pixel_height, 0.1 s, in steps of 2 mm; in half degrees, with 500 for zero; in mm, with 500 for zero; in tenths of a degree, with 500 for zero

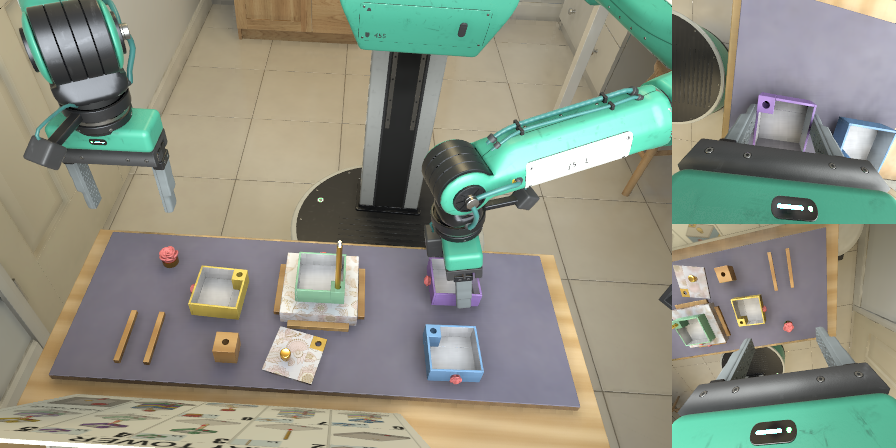R -241 469 468, 0 100 -1, -100 0 5, 84. L 203 635 478, 21 98 0, -1 0 -100, 69. Base. Camera 1432, 2 74 68, 100 -3 0

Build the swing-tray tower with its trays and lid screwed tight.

R130197482 L462264415499502500498 B500500500
